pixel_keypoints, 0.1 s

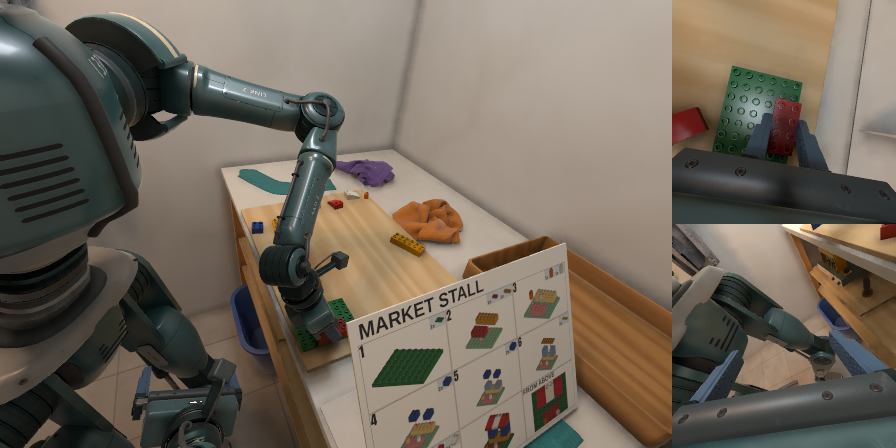R -239 245 512, -45 -14 88, 86 18 47, 110. L -11 204 621, 33 67 66, 42 53 -74, 30. Base. Camera 1361, 8 -82 -57

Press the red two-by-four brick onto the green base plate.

R357801501 L470605505503681479485628526 B500500500
